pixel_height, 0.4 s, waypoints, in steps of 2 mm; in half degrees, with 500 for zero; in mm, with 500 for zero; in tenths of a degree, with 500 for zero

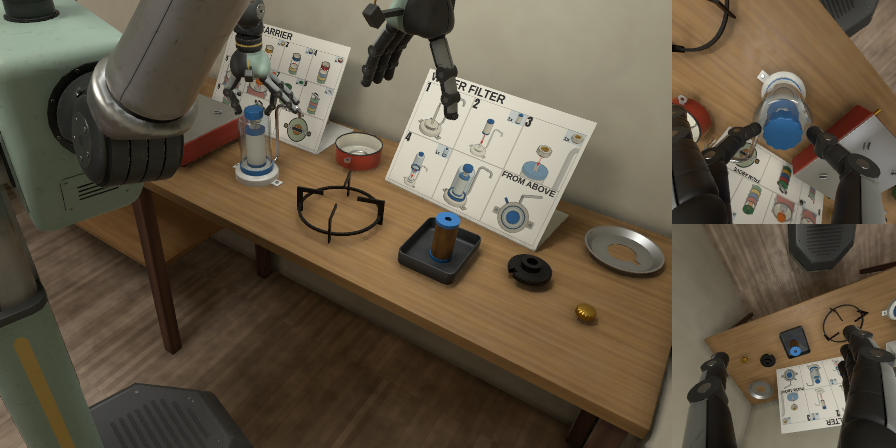R 123 319 755, 0 100 0, -63 0 78, 126, tips 0 -75 145, 23 74 147, 0 74 147, -23 74 147. L -179 580 1224, 0 100 0, -100 0 -1, 52, tips 0 36 145, 23 -102 130, 0 -34 147, -23 -103 129. Base. Camera 1550, 2 60 80, 100 -4 0

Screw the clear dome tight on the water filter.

R411089615 L253108484501501499472t500491500i500500501m500511499r500501501 B500500500
